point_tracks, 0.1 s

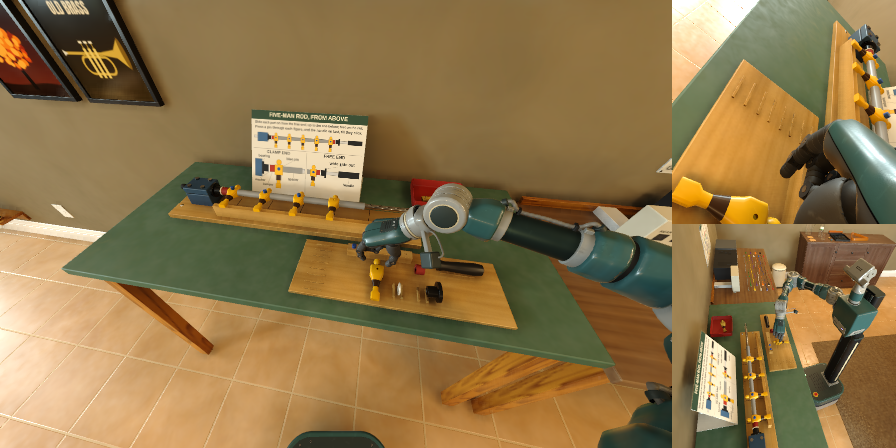R 98 88 555, 3 65 76, -96 -21 21, 30, tips 15 16 124, 15 78 125, 6 43 74, -10 40 66, -21 39 60. Base. Head 0 44. Camera 530, 0 -72 -70
0: (381.0, 227.8, 0.464)
1: (384.9, 261.1, 0.550)
2: (364.8, 256.3, 0.560)
3: (0.015, 0.016, 0.124)
4: (0.015, 0.078, 0.125)
5: (0.006, 0.043, 0.074)
6: (-0.010, 0.040, 0.066)
7: (-0.021, 0.039, 0.060)
base: (0.000, 0.000, 0.000)
head: (-0.002, 0.768)

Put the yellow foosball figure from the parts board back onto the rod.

0: (383.5, 237.6, 0.460)
1: (387.2, 268.7, 0.547)
2: (366.5, 265.5, 0.554)
5: (0.006, 0.044, 0.074)
6: (-0.010, 0.041, 0.066)
